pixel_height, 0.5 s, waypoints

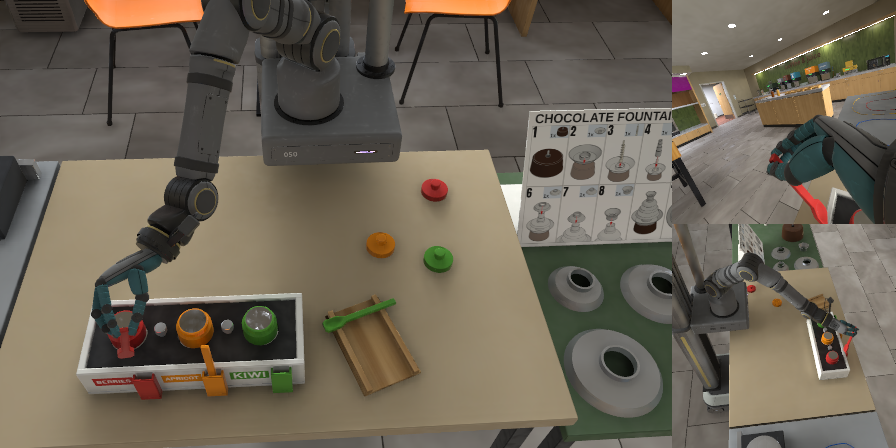R -276 727 417, 14 43 -89, -96 -16 -23, 7, tips 13 27 105, 19 46 106, 4 48 105. Base. Camera 962, 2 77 64, 100 -2 0

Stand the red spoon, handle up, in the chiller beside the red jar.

R116336220488520481493t503515495i498489495m500497499 B500500500
